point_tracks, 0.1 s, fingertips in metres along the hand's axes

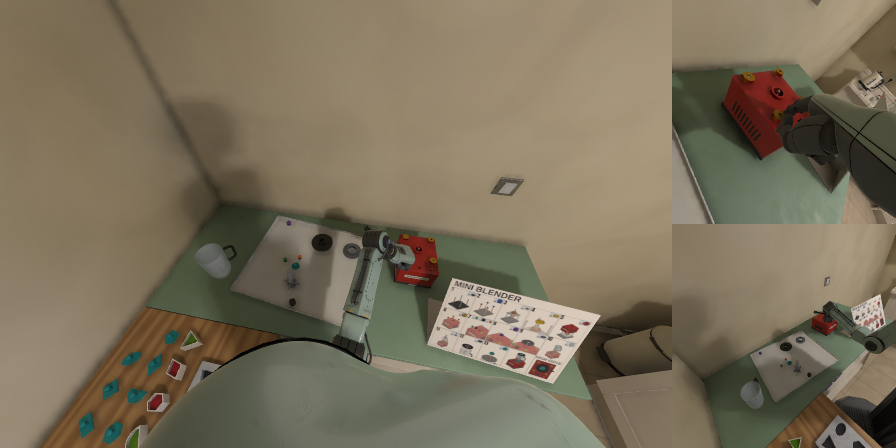R 243 170 919, 0 65 76, 98 -16 13, 0, tips 42 93 114, 39 136 144, 7 48 77, -13 45 71. Base. Head -29 49. Camera 952, 0 -65 -76
0: (400.7, 247.9, 0.828)
1: (391.9, 264.9, 0.918)
2: (396.5, 264.0, 0.921)
3 thumb: (0.042, 0.093, 0.114)
4 index: (0.039, 0.136, 0.144)
5 middle: (0.007, 0.048, 0.077)
6 ring: (-0.013, 0.045, 0.071)
base: (0.000, 0.000, 0.000)
head: (-0.499, 0.861)

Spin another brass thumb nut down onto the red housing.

0: (392.5, 247.9, 0.829)
1: (384.7, 265.0, 0.919)
2: (389.3, 264.1, 0.921)
4 index: (0.037, 0.133, 0.145)
